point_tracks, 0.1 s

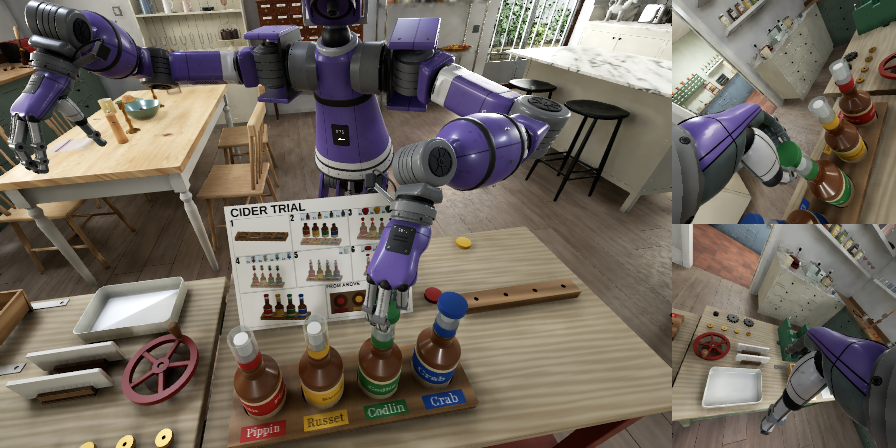R -510 -137 577, 3 78 62, -36 59 -72, 96, tips 15 -12 123, 21 106 124, 4 106 125, -13 107 122. L 77 128 461, 6 86 50, 46 -47 75, 38, tips 14 -21 124, 24 -74 125, 6 -73 125, -10 -43 55. Base. Camera 643, -4 -78 -62
0: (29.5, 85.6, 0.502)
1: (99.0, 140.2, 0.619)
2: (38.9, 165.6, 0.535)
3: (0.015, -0.012, 0.123)
4: (0.021, 0.106, 0.124)
5: (0.004, 0.106, 0.125)
6: (-0.013, 0.107, 0.122)
10: (387.1, 241.6, 0.401)
11: (390.8, 294.0, 0.483)
12: (378.1, 319.6, 0.439)
13: (0.014, -0.021, 0.124)
14: (0.024, -0.074, 0.125)
15: (0.006, -0.073, 0.125)
16: (-0.010, -0.043, 0.055)
base: (0.000, 0.000, 0.000)

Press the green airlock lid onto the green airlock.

0: (29.4, 85.9, 0.502)
1: (98.9, 140.5, 0.619)
2: (38.9, 165.9, 0.535)
10: (388.5, 248.1, 0.393)
11: (389.5, 300.0, 0.475)
12: (380.0, 320.3, 0.443)
13: (0.015, -0.040, 0.119)
14: (0.023, -0.064, 0.123)
15: (0.006, -0.064, 0.123)
